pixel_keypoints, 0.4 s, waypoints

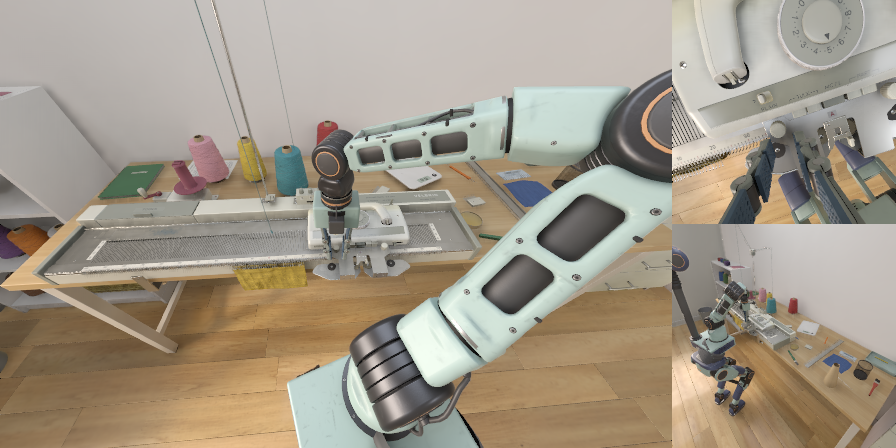R 2 73 592, 1 69 72, 100 -1 0, 26. Base. Camera 525, 0 -69 -72

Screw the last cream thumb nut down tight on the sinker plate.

R503494497498542496506541498 B500500500
